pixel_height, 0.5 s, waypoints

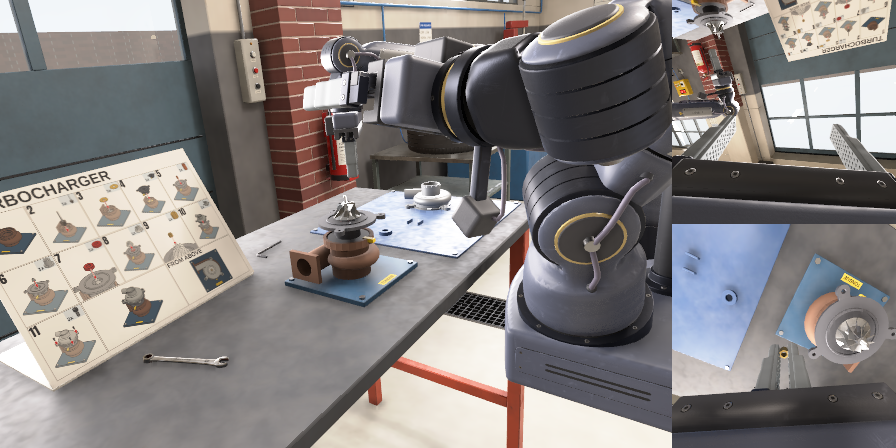R 14 209 965, 0 100 0, -12 0 -99, 9. L 28 43 471, -53 7 85, -83 -27 -49, 110. Base. Camera 394, -3 32 95, 100 10 0

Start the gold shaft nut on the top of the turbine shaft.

R342170208500473500492 L368107351500500500500 B500500500
